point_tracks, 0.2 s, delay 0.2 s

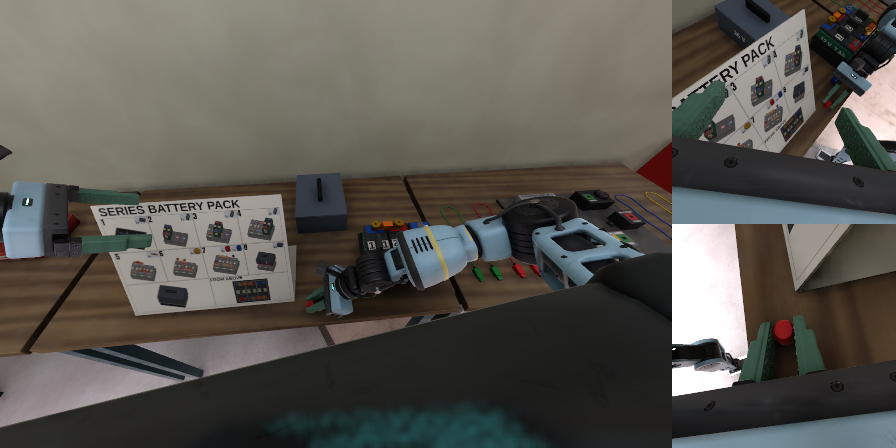R -65 213 600, -70 51 50, -9 -76 64, 20. L -340 -9 379, 64 -1 77, 62 60 -51, 110. Base. Camera 614, 0 -66 -75
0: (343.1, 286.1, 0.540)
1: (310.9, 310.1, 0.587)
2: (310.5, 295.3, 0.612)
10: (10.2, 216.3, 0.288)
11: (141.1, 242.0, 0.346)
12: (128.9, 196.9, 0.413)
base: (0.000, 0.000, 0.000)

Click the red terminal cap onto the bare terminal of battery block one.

0: (343.5, 278.2, 0.508)
1: (309.3, 300.1, 0.561)
2: (309.2, 292.5, 0.574)
10: (10.1, 216.3, 0.288)
11: (141.0, 242.0, 0.346)
12: (128.8, 196.9, 0.413)
